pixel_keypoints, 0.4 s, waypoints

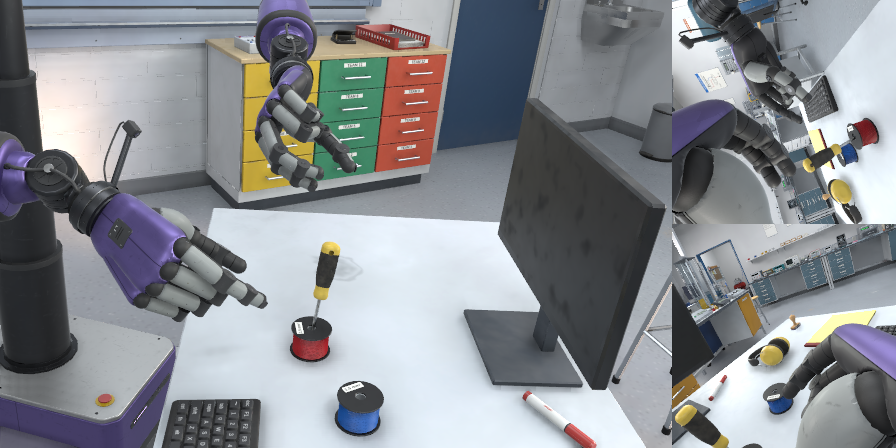R -151 90 1080, 77 43 48, 35 34 -87, 69, tips 26 16 217, 26 147 219, 11 76 130, -17 70 116, -38 68 104. L -15 -105 1270, 66 67 -34, 65 -27 72, 76, tips 26 -31 218, 42 -133 220, 11 -133 219, -18 -70 116, -38 -68 104. Camera 722, 8 -90 -44

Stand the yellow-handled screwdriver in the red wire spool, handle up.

done
